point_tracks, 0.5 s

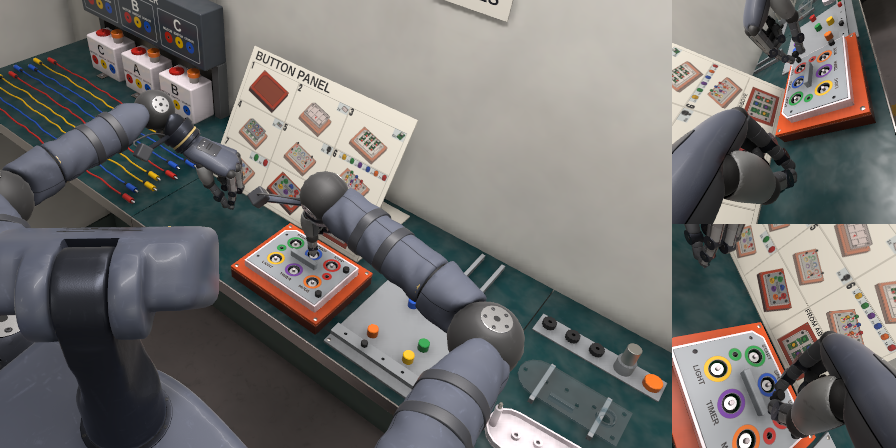R -41 36 1128, -6 75 65, 3 -65 76, 2, tips 15 34 124, 16 58 125, 6 44 69, -10 41 61, -22 40 55. L -213 -42 1224, 11 77 63, -97 -7 25, 0, tips 14 -42 124, 17 -53 126, 6 -43 69, -10 -41 61, -21 -40 55. Camera 1724, 6 -75 -66
0: (315.0, 190.7, 1.050)
1: (311.8, 246.9, 1.120)
2: (312.5, 238.7, 1.137)
3: (0.015, 0.034, 0.124)
4: (0.016, 0.058, 0.125)
5: (0.006, 0.044, 0.069)
6: (-0.010, 0.041, 0.061)
7: (-0.022, 0.040, 0.055)
10: (212.4, 150.0, 1.148)
11: (221.8, 201.2, 1.226)
12: (231.2, 201.8, 1.221)
13: (0.014, -0.042, 0.124)
14: (0.017, -0.053, 0.126)
15: (0.006, -0.043, 0.069)
16: (-0.010, -0.041, 0.061)
17: (-0.021, -0.040, 0.055)

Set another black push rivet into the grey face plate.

0: (288.6, 170.3, 1.113)
1: (288.0, 224.2, 1.185)
2: (286.9, 217.4, 1.200)
3: (0.015, 0.037, 0.123)
4: (0.016, 0.054, 0.124)
6: (-0.010, 0.041, 0.060)
7: (-0.021, 0.040, 0.055)
10: (211.2, 149.9, 1.150)
11: (220.6, 201.1, 1.228)
12: (230.0, 201.7, 1.223)
13: (0.015, -0.045, 0.123)
14: (0.017, -0.049, 0.124)
